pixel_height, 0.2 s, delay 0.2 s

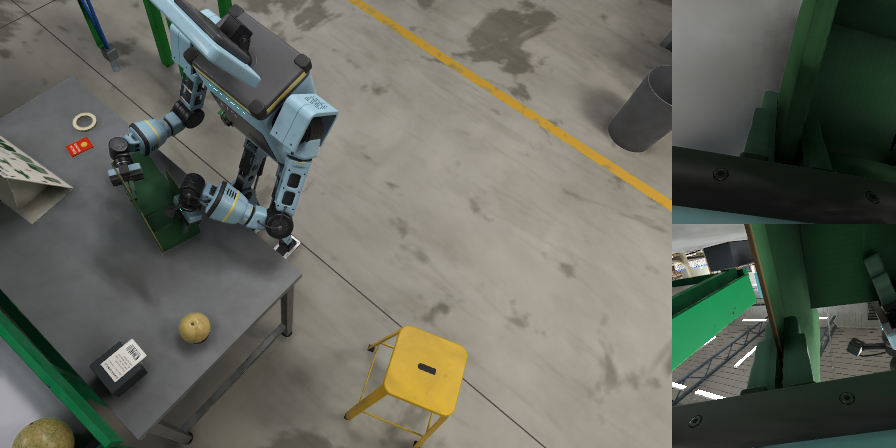R -593 1541 887, 39 10 -92, 92 4 40, 2. L -403 1557 781, -28 93 -25, -61 3 79, 13. Base. Camera 1647, 8 88 47, 100 -9 0

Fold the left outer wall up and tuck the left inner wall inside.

R133197107499497501498 L183228075521497468497 B500500500
